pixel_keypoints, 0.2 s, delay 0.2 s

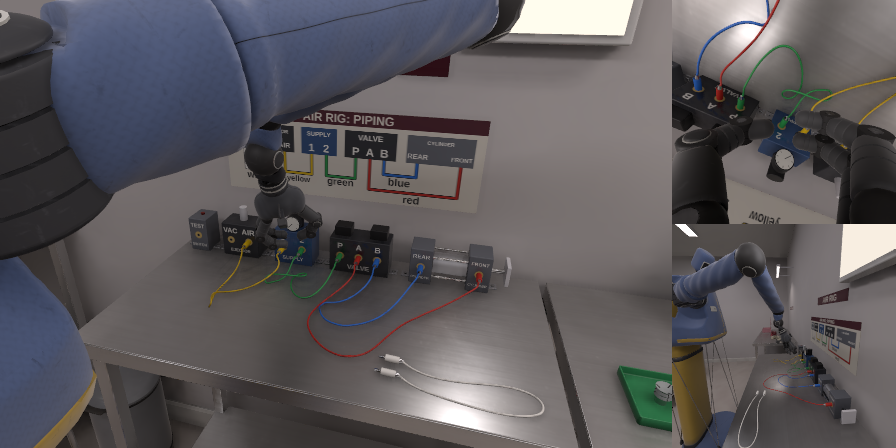R -104 38 1092, 15 66 74, -98 19 3, 23, tips 0 -23 159, 15 22 160, -15 22 160. Base. Camera 636, 1 -90 -43

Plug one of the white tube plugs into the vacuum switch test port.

R460493415481525439462539434t500500500i500501501m500500500 B500500500
